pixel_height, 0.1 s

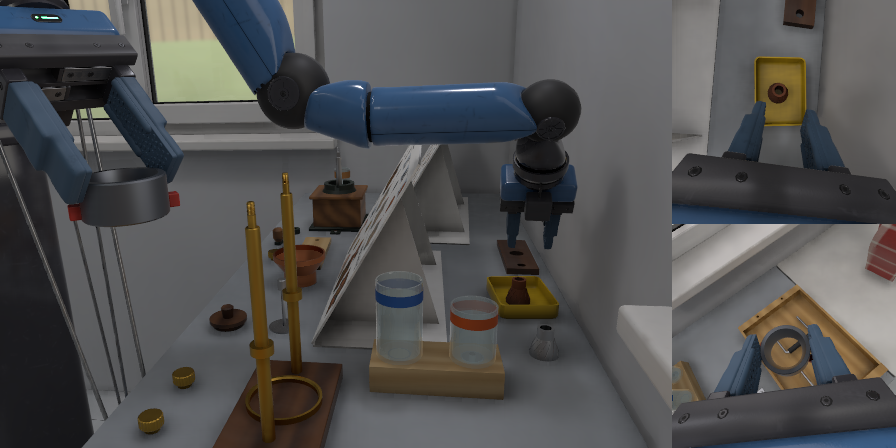R -136 60 343, 58 66 -48, -63 0 -77, 52. L 281 266 798, 12 87 47, 97 0 -23, 40. Base. Camera 397, -1 28 96, 100 3 0

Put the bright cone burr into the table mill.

R119164338500500500490 L538240141501515500500 B500500500
